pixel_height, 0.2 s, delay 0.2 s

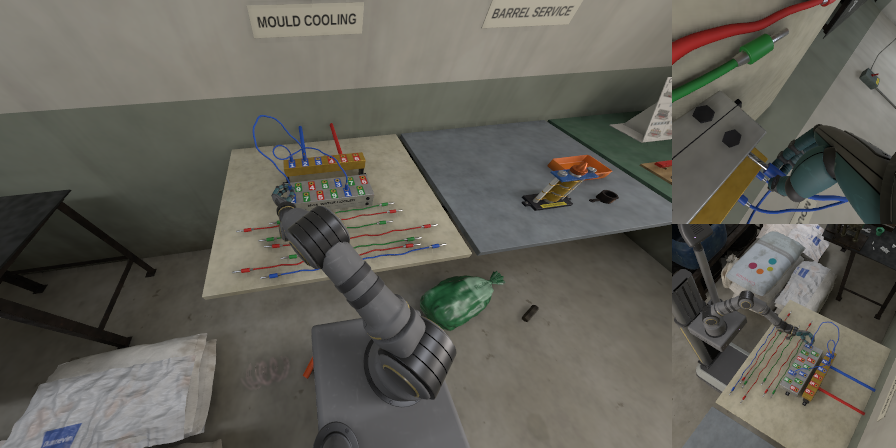R -175 571 623, 33 9 94, -94 -4 33, 8, tips 10 27 104, 18 46 105, 4 48 105. Base. Head -9 52. Camera 675, 0 78 62, 100 0 0

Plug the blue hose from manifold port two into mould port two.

R288186112499500500492t508526489i500489495m500489494 B500500500
